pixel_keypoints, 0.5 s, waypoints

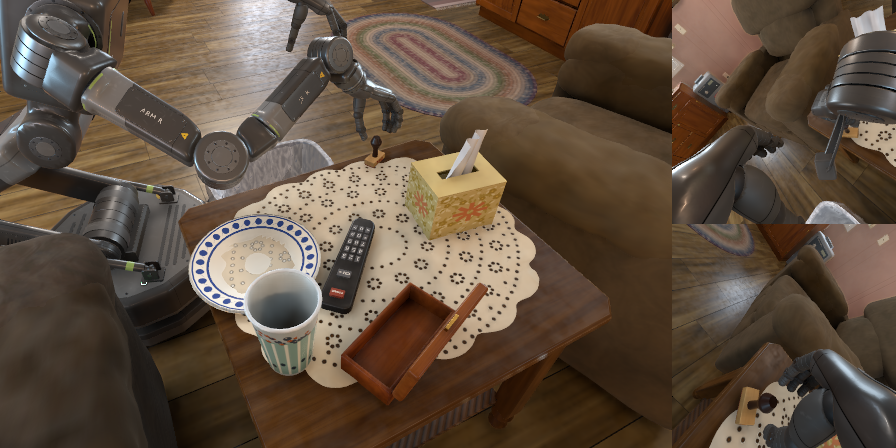R 92 -218 1051, 13 83 54, 83 -39 41, 50, tips 15 14 124, 21 79 126, 4 79 125, -12 80 122, -27 81 109. L -46 -403 1018, -1 71 70, -99 8 -10, 96, tips 15 12 123, 21 -106 124, 4 -106 125, -13 -107 122, -28 -104 102. Camera 1244, 1 -71 -70

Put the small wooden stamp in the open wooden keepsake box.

R533306527528385529546374522t500508500i500487500m500490500r500490500l500489500 L478149500
